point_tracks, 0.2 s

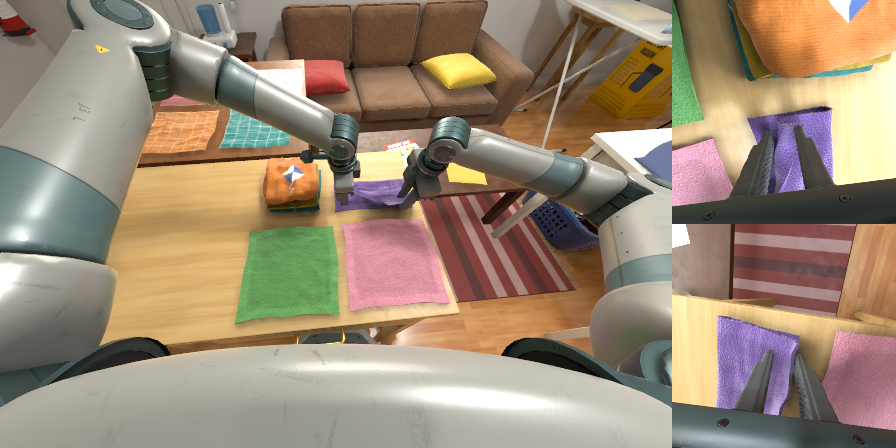R 210 -73 698, -8 38 92, 8 92 -37, 29. L 24 -87 707, 5 36 93, -8 -93 36, 30. Base. Head 0 57. Camera 1338, 0 -54 -84
0: (418.5, 177.8, 0.588)
1: (400.8, 192.6, 0.708)
2: (403.8, 206.6, 0.689)
10: (341.7, 174.1, 0.595)
11: (341.9, 188.7, 0.716)
12: (343.4, 202.6, 0.698)
base: (0.000, 0.000, 0.000)
head: (0.001, 1.001)

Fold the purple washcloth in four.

0: (417.9, 176.7, 0.591)
1: (401.0, 196.3, 0.707)
2: (404.7, 209.4, 0.683)
10: (341.9, 172.8, 0.597)
11: (342.5, 192.6, 0.714)
12: (344.0, 205.5, 0.689)
head: (0.001, 0.998)
